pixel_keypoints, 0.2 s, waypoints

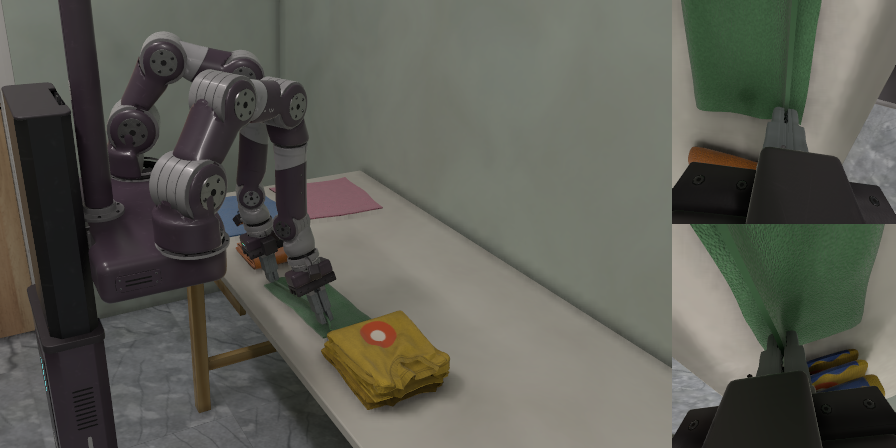R -26 203 1551, 31 92 25, 85 -38 36, 7. L -156 124 1710, 18 88 45, -85 36 -37, 2. Base. Camera 1648, 3 -91 -42

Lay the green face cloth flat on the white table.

R469565498480642499494632500 L420514499429578500435575498 B500500500
